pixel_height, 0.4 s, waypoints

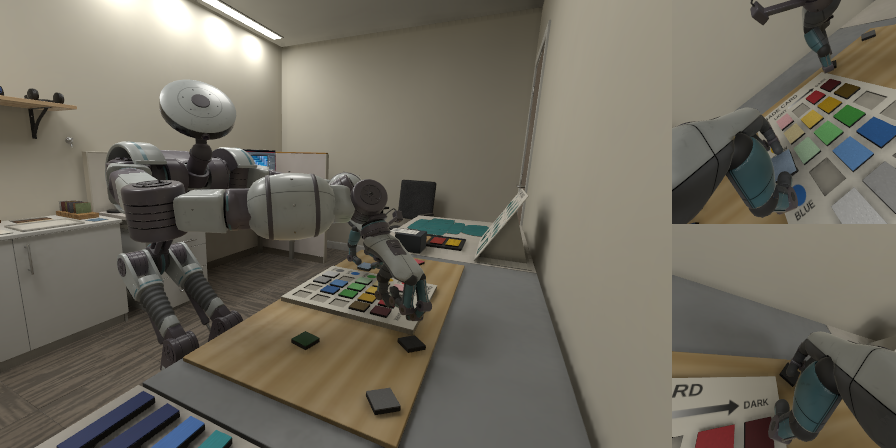R 142 318 648, -3 100 3, 52 4 -86, 27, tips 24 25 134, 25 91 136, 9 54 93. L 102 317 951, 0 100 -1, -81 1 59, 19, tips 24 -31 133, 25 -85 135, 9 -56 78. Base. Camera 368, 1 19 98, 100 -3 0

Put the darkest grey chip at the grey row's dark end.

R411332038497523497501t500500500i500500500m500500500 L347271042501482501485t501494498i501506498m500500500 B500500500
